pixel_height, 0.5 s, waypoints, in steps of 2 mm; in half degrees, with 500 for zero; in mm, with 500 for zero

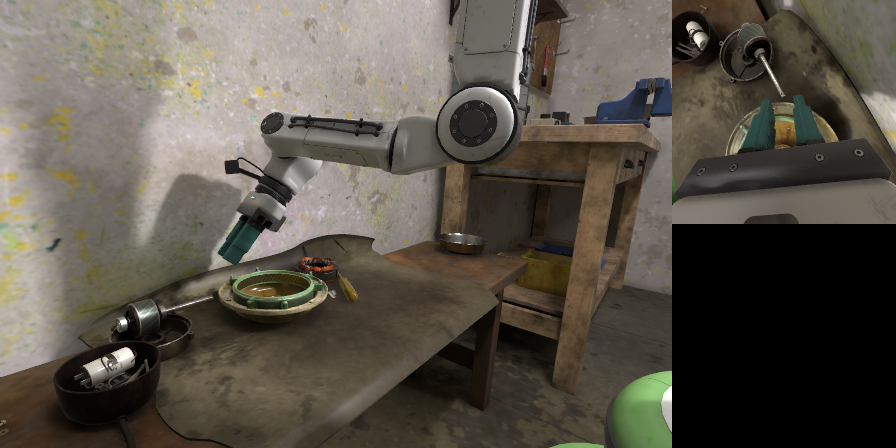R -185 192 644, -51 79 -34, -51 4 86, 26. Camera 766, 1 20 98, 100 -3 0

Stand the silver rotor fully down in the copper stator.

R200258288507463497500
